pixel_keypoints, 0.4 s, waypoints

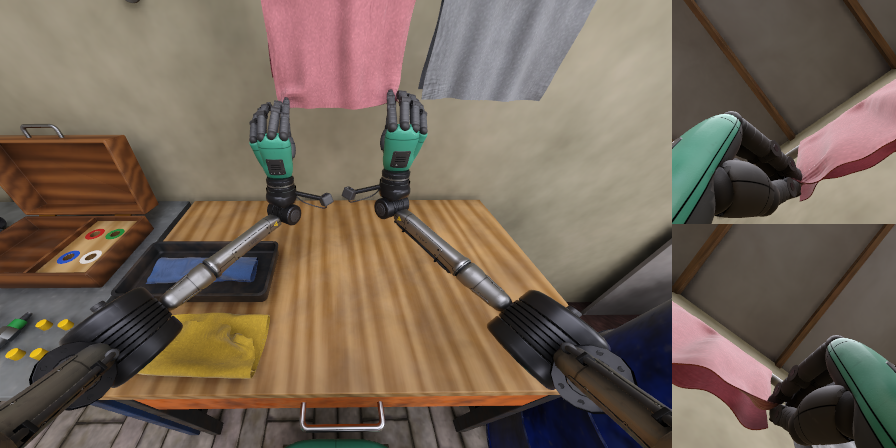R 113 -247 442, -1 -99 11, -1 -11 -99, 0, tips 15 43 124, 21 51 126, 4 48 125, -13 47 121, -28 49 109. L -107 -234 450, 1 -99 11, 0 11 99, 0, tips 17 -44 125, 23 -54 127, 7 -46 125, -13 -47 122, -28 -49 110. Base. Head 0 34. Camera 1310, 0 -75 -66

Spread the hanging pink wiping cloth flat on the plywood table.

R566405378560319410562307407t505533483i498481490m501490495r500500500l500500500 L435415373441330405438319402t503466482i496521490m498509495r500500500l500500500
